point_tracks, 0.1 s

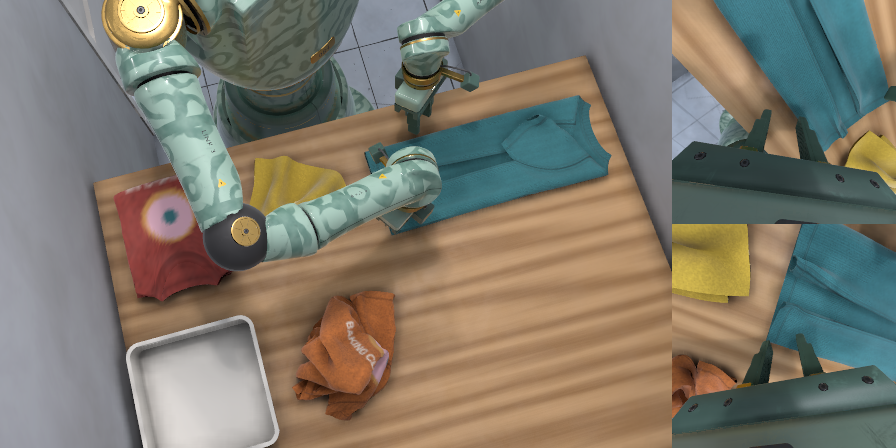R 119 -18 1294, 1 25 97, 66 -73 18, 34. L 156 -196 1344, 8 48 88, -52 77 -37, 36. Base. Camera 1302, -1 -25 -97
0: (407.4, 193.3, 1.178)
1: (392.1, 223.8, 1.289)
2: (411.2, 201.9, 1.299)
10: (420.8, 75.4, 1.239)
11: (411.7, 128.5, 1.334)
12: (426.1, 107.2, 1.354)
base: (0.000, 0.000, 0.000)

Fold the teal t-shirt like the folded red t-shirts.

0: (404.9, 195.2, 1.180)
1: (389.4, 224.2, 1.292)
2: (411.7, 202.7, 1.301)
10: (414.1, 82.5, 1.236)
11: (404.0, 133.1, 1.334)
12: (421.3, 112.8, 1.352)
